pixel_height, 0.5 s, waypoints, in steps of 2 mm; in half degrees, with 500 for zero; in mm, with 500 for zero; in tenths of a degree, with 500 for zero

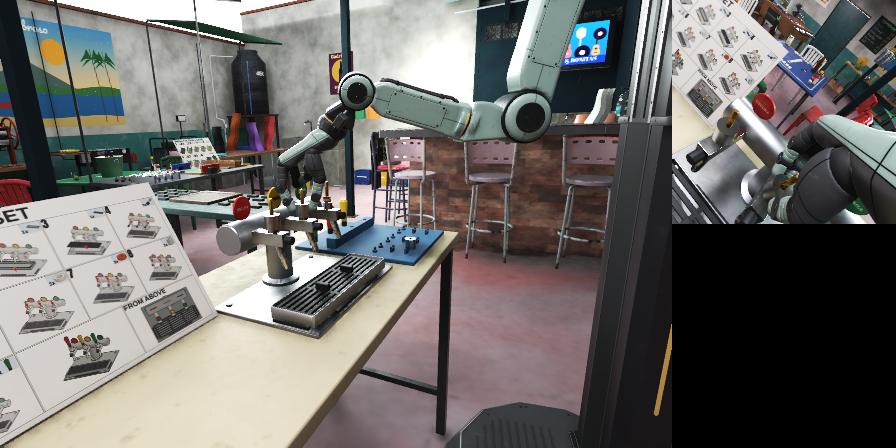R -81 172 841, 0 100 0, -97 0 25, 22, tips 17 33 149, 31 74 150, 8 74 150, -14 52 67. Base. Camera 1149, -1 25 97, 100 4 0

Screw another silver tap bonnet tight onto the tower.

R300203489499528501484t505529490i498487495m500487495r500500500 B500500500
